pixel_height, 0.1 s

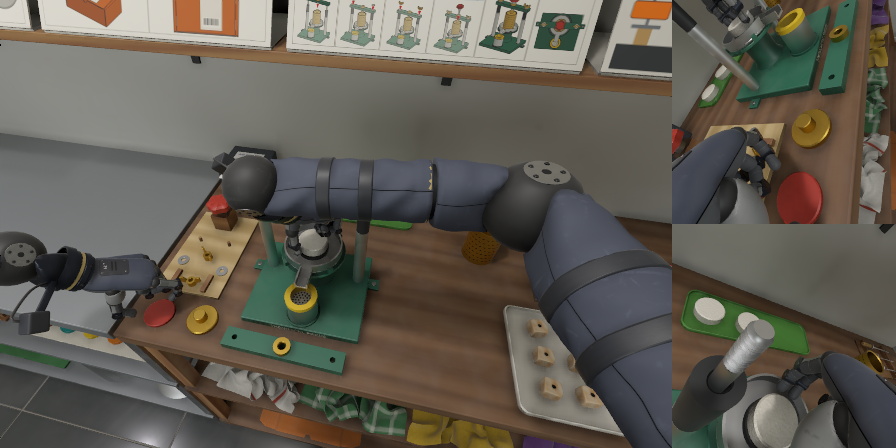R -43 449 389, 0 100 0, 67 0 74, 61, tips 15 9 125, 24 84 125, 6 85 125, -10 40 66, -21 39 60. L -339 542 299, -1 100 0, -88 -1 -47, 36, tips 15 -12 112, 15 -82 113, 6 -44 74, -10 -41 66, -21 -40 59. Base. Camera 571, 0 73 69, 100 0 0

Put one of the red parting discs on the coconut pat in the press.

R315221144t500500500i500499500m500500500l500500500 L158312008499500501499t500500500i500500500m500500501r500500500l500500500 B500500500
